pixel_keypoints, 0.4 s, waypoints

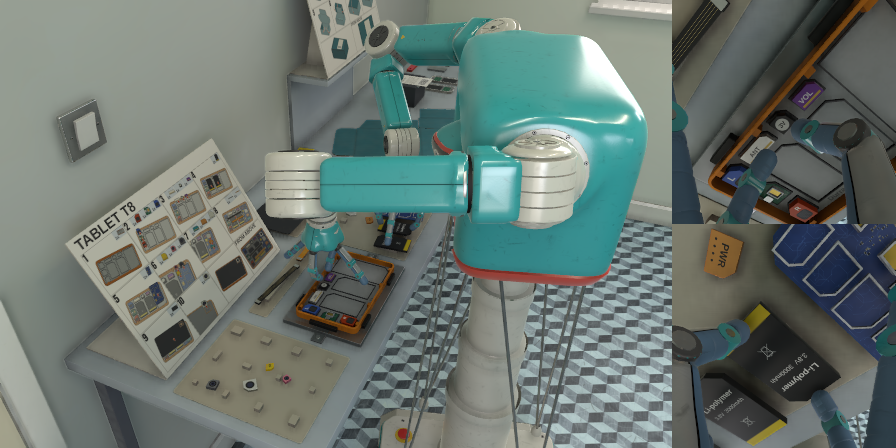R 147 -2 1422, 1 82 57, 95 17 -26, 64, tips 0 -39 123, 89 0 115, 0 38 123, -90 0 113. L -25 98 1230, 2 82 57, 51 -50 70, 19, tips 0 16 123, 91 0 113, 0 -16 123, -95 0 109. Base. Camera 837, -1 -82 -57

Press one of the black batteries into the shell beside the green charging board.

R562431497546491496573499498t500510498i496500503m500487498r510500506 L465531430478596434460611436i504500496m500499499r499500499
